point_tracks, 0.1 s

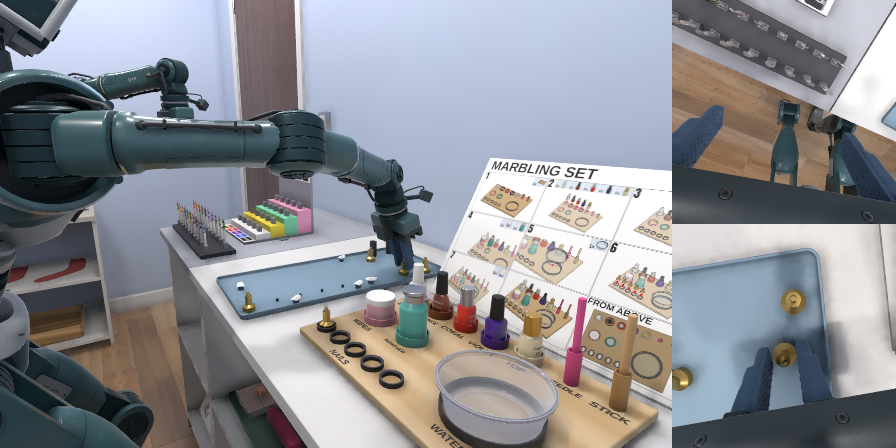R 154 85 922, 26 89 38, 54 19 -82, 24. L -409 -180 1081, 2 97 23, 67 16 -72, 110. Base. Camera 335, -1 -97 -23
0: (392.3, 213.1, 0.876)
1: (396.8, 258.4, 0.940)
2: (409.9, 263.7, 0.904)
10: (175.1, 107.6, 1.053)
11: (190.2, 155.9, 1.034)
12: (170.5, 153.8, 1.128)
base: (0.000, 0.000, 0.000)

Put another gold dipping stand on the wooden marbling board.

0: (392.3, 212.9, 0.876)
1: (400.3, 259.7, 0.930)
2: (406.3, 262.1, 0.913)
